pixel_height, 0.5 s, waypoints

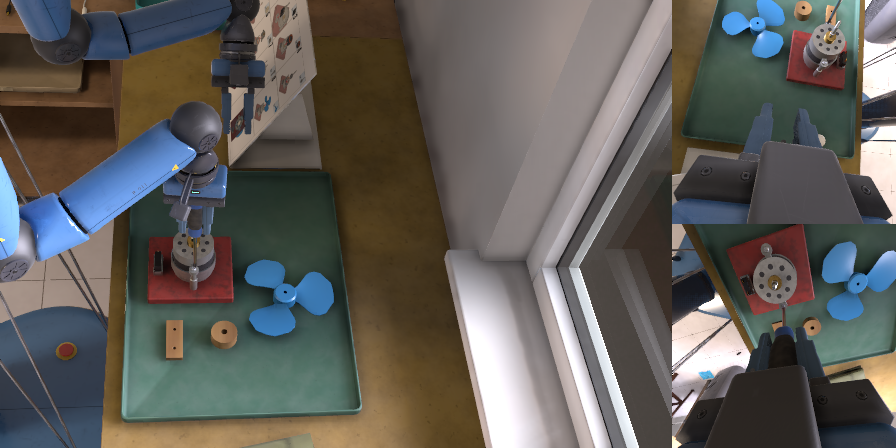R -80 1187 948, 0 100 0, 100 0 2, 28. L -26 1210 1201, 6 74 -66, -100 0 -10, 28. Base. Camera 1399, 10 77 63, 99 -13 0

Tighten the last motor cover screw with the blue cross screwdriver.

R195222212500368500472 L236126188500500500500 B500500500
